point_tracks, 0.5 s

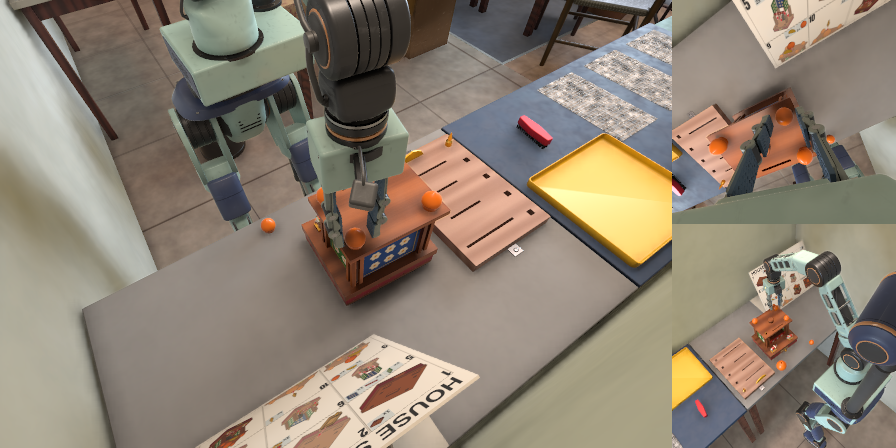R 28 5 528, 4 58 81, -95 27 -15, 42. Base. Camera 629, -4 -58 -81
0: (355.0, 167.6, 0.430)
1: (375.0, 220.9, 0.532)
2: (333.9, 232.8, 0.523)
base: (0.000, 0.000, 0.000)

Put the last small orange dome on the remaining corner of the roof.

0: (344.5, 133.3, 0.398)
1: (368.3, 195.5, 0.502)
2: (322.5, 208.3, 0.492)
